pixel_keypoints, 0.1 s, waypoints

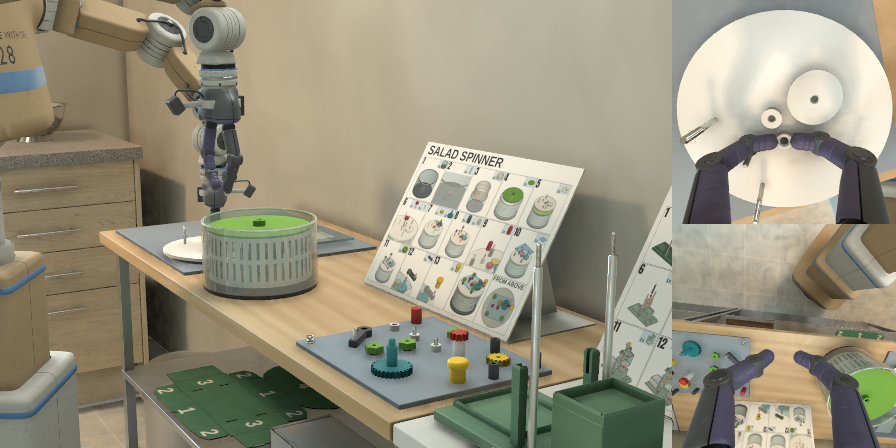R -180 -66 1533, 0 98 21, -54 -18 82, 22, tips 0 -19 146, 0 19 146. L -258 51 2106, 1 98 21, 10 21 -97, 12, tips 0 15 129, 0 -14 129. Base. Camera 500, -1 -98 -21

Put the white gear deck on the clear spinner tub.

R383322500392439499378433501t500499500i500501500 L379444499380528502381524496t500478485i500533474 B500500500
